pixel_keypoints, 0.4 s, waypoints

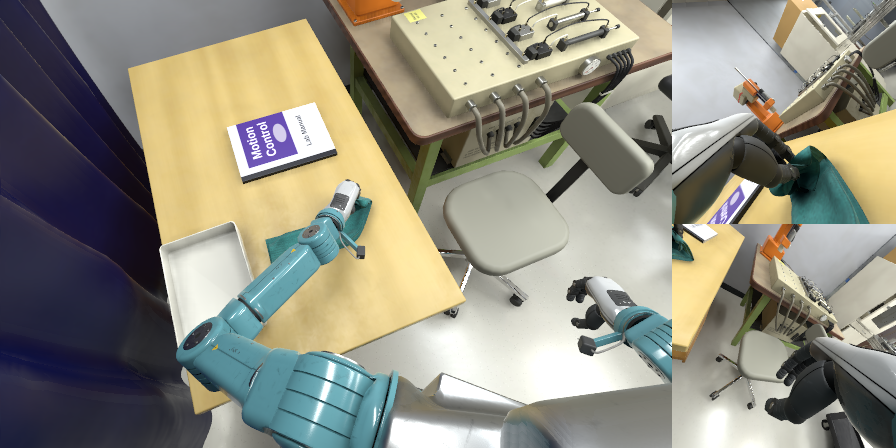R 464 164 717, 4 45 89, 19 -88 44, 31, tips 15 24 124, 21 70 125, 4 70 125. L 44 -66 939, 20 -5 98, -25 96 10, 1, tips 15 -35 125, 22 -52 126, 4 -50 127. Base. Camera 1616, -3 -45 -89

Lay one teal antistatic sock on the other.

R777598500739643502736608498t500500501i500499500 L504477518513476515514469515t500499498i499495499m500492499 B500500500
